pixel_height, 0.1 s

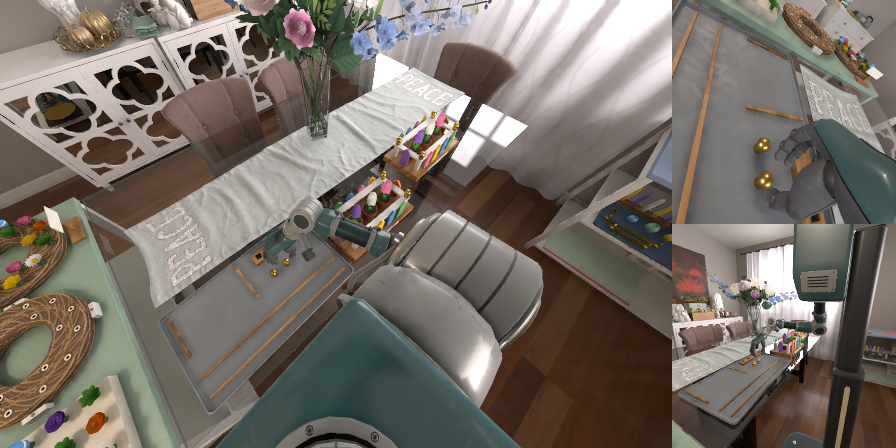R -171 685 265, 1 100 -1, -97 0 -25, 33, tips 15 22 125, 24 71 126, 7 71 126, -10 41 66, -22 39 60. Base. Head -46 60. Camera 755, 0 87 49, 100 0 0

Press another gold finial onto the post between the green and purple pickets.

R283257068500500500501t500500500i500499500m500499500r500500500l501499499
